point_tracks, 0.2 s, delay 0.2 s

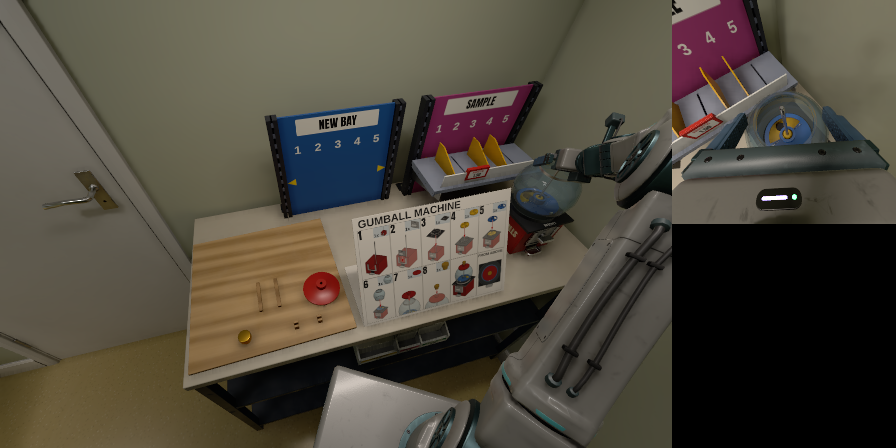R 592 -151 773, 21 -11 97, 96 22 -19, 109. Base. Head 15 49. Camera 766, 0 -66 -75
0: (589.9, 160.9, 0.657)
1: (534.6, 160.9, 0.785)
2: (588.8, 169.9, 0.761)
base: (0.000, 0.000, 0.000)
head: (0.270, 0.851)

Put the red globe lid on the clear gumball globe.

0: (593.9, 160.1, 0.644)
1: (536.8, 160.4, 0.773)
2: (592.5, 169.4, 0.749)
head: (0.269, 0.851)
